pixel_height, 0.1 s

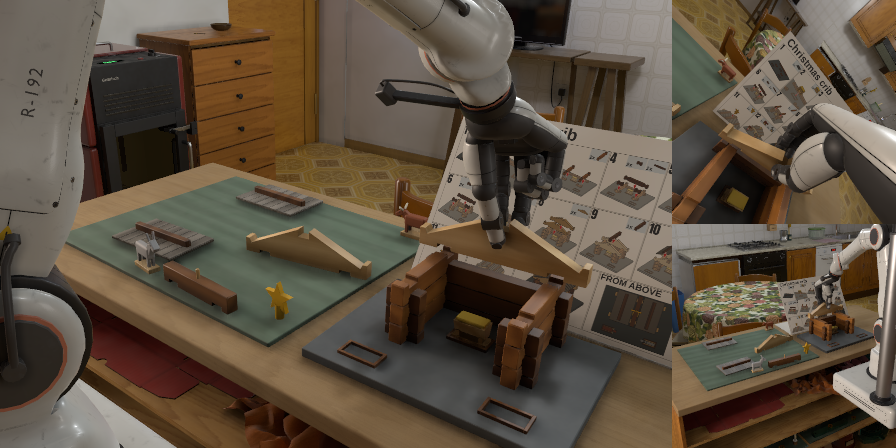R 232 341 789, 13 99 -11, 58 1 81, 16, tips 21 47 177, 34 83 178, 9 84 178, -14 61 80, -31 60 72. Base. Camera 502, 0 39 92, 100 -1 0

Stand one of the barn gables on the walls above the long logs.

R500227161500500500485t501511497i499494498m500496498r500500500l501500500 B500500500
